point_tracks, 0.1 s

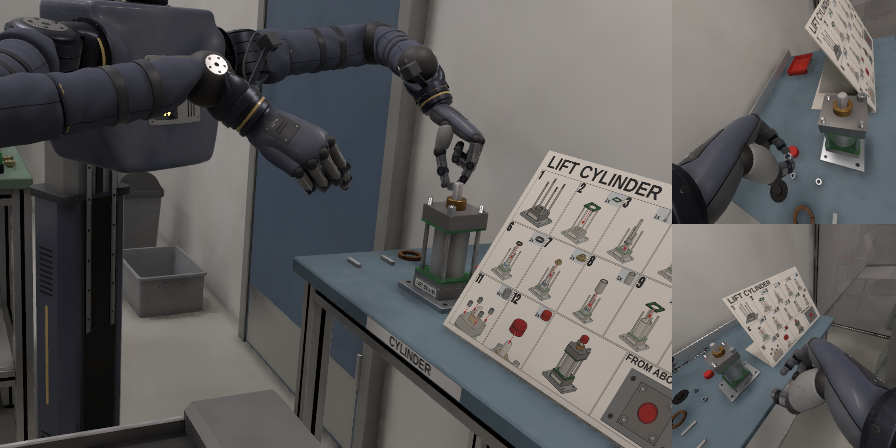R -4 -62 1076, 41 58 70, 73 24 -64, 11, tips 15 28 124, 15 65 125, 6 43 74, -10 40 66, -21 39 59. L 205 -75 1338, -17 98 6, -92 -18 34, 1, tips 15 -35 124, 16 -58 126, 6 -45 63, -10 -42 56, -22 -41 51. Base. Camera 427, 9 -96 -26
0: (293.6, 120.9, 0.992)
1: (324.1, 176.4, 1.086)
2: (340.4, 180.9, 1.066)
3: (0.015, 0.028, 0.124)
4: (0.015, 0.065, 0.125)
5: (0.006, 0.043, 0.074)
6: (-0.010, 0.040, 0.066)
7: (-0.021, 0.039, 0.059)
10: (464.3, 112.2, 1.330)
11: (446.2, 179.3, 1.341)
12: (457.8, 181.3, 1.334)
13: (0.015, -0.035, 0.124)
14: (0.016, -0.058, 0.126)
15: (0.006, -0.045, 0.063)
16: (-0.010, -0.042, 0.056)
17: (-0.022, -0.041, 0.051)
base: (0.000, 0.000, 0.000)

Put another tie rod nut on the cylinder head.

0: (293.4, 121.2, 0.992)
1: (323.9, 176.7, 1.085)
2: (340.3, 181.2, 1.065)
5: (0.007, 0.043, 0.073)
7: (-0.022, 0.039, 0.060)
10: (463.4, 104.2, 1.304)
11: (449.4, 173.6, 1.310)
12: (461.1, 174.9, 1.309)
13: (0.017, -0.050, 0.119)
14: (0.019, -0.043, 0.120)
15: (0.006, -0.044, 0.062)
17: (-0.021, -0.041, 0.051)
